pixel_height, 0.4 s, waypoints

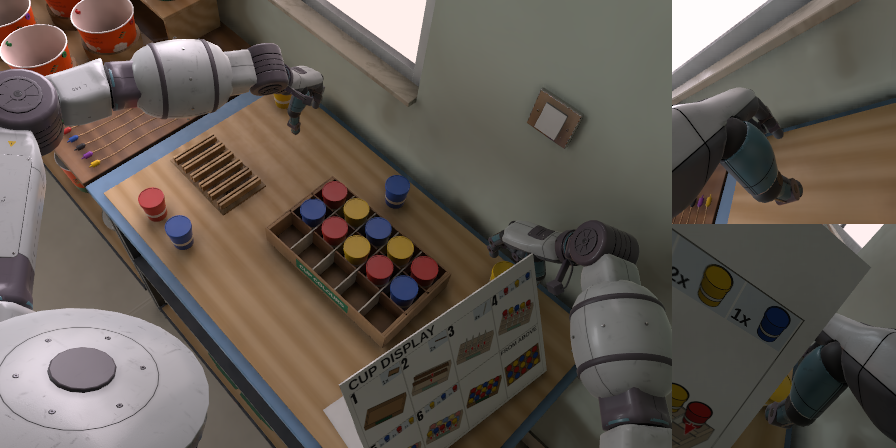R 389 1066 589, 0 100 1, -58 -1 82, 48, tips 21 11 153, 22 105 155, 9 54 93. L -46 1043 987, 0 100 0, -48 0 -88, 48, tips 21 -11 153, 22 -105 155, 9 -54 93. Camera 1169, 2 84 54, 100 -2 0

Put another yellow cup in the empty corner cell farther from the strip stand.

R510267103500500500499t500500500i500500500m500500500 L281073113501450500500t500500500i500500500m500500500
